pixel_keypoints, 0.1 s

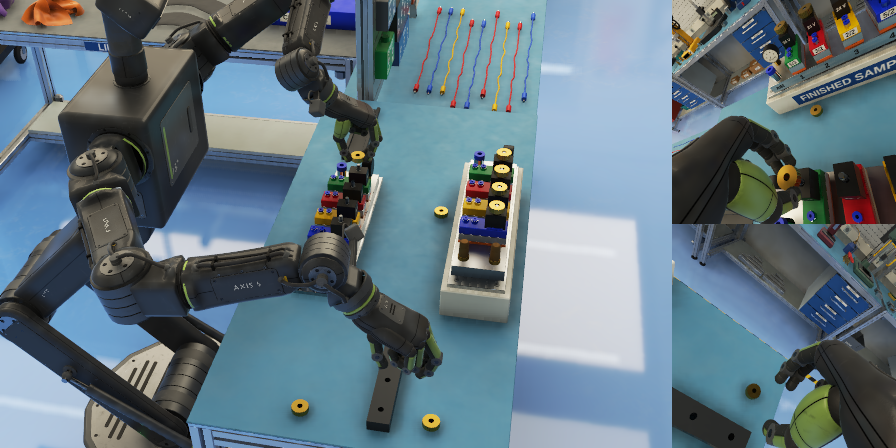R 98 206 1333, 4 78 62, 98 10 -19, 41, tips 15 19 124, 24 74 125, 6 75 125, -10 40 66, -22 39 59. L 43 -136 1773, 4 78 62, -98 15 -12, 19, tips 15 -29 124, 23 -63 125, 6 -62 125, -10 -43 56, -22 -41 51. Base. Camera 1122, -3 -79 -62

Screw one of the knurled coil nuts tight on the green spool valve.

R565618500546703500583710500t500500500i500499500m500500500r500500500l500500500 L519320502515399502527397501t501487496i499506498m501506498r500500500l501501501
